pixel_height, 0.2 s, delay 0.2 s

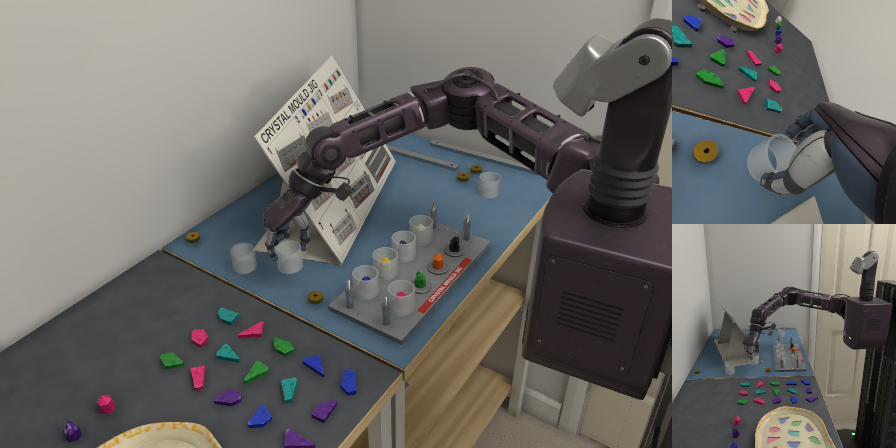R -128 678 906, 0 100 0, -89 0 -45, 27, tips 13 11 104, 13 65 105, 5 36 54, -8 34 49, -18 34 44. Base. Camera 759, -3 57 82, 100 6 0

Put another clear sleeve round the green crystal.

R323236114500466500485t501510499i501490499m500500499r500501499l500501499 B500500500
